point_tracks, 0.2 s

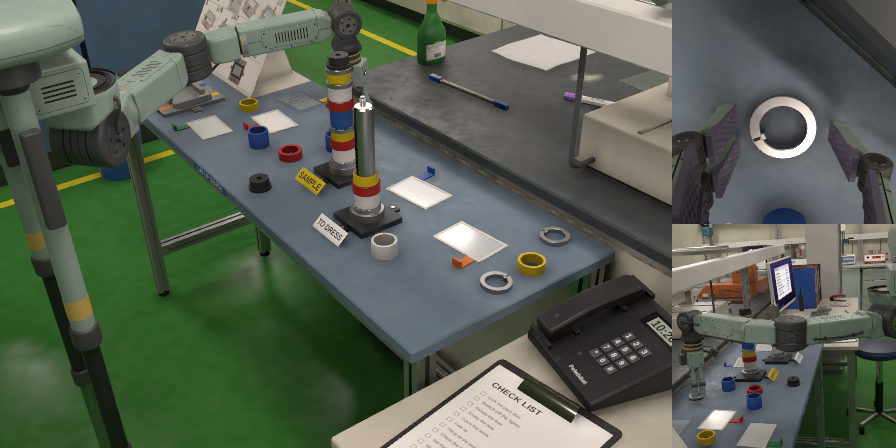R 38 -262 1934, 8 81 58, 94 14 -32, 72. Base. Camera 843, -6 -84 -53
0: (347.2, 70.5, 1.864)
1: (333.0, 114.1, 1.948)
2: (368.5, 117.6, 1.919)
base: (0.000, 0.000, 0.000)

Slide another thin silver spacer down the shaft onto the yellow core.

0: (347.3, 73.7, 1.868)
1: (333.3, 117.0, 1.952)
2: (368.6, 120.5, 1.923)
